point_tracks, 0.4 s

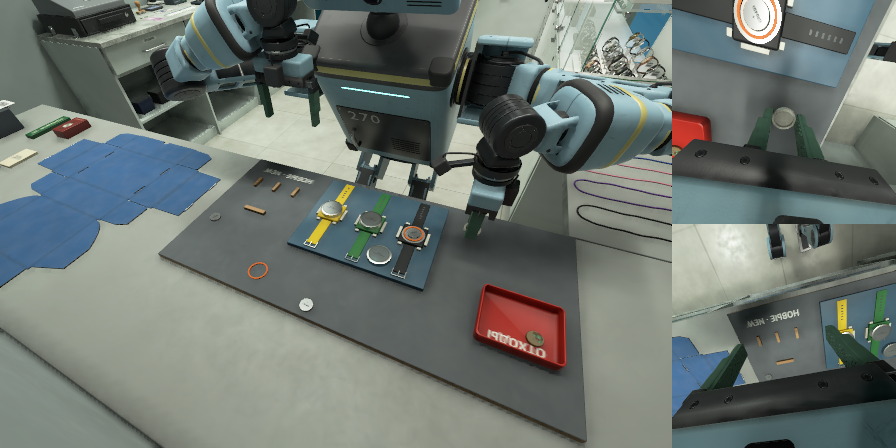R -98 -239 681, 5 70 71, 89 29 -35, 110. L 264 3 597, 6 70 72, 43 -66 61, 31. Base. Camera 493, -5 -70 -71
0: (280.7, 54.8, 0.595)
1: (266.3, 109.5, 0.703)
2: (316.3, 119.1, 0.658)
10: (490.9, 174.5, 0.511)
11: (474.1, 216.2, 0.613)
12: (469.8, 233.8, 0.581)
base: (0.000, 0.000, 0.000)

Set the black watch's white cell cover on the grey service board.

10: (487.1, 184.3, 0.526)
11: (471.1, 223.9, 0.626)
12: (467.1, 240.5, 0.597)
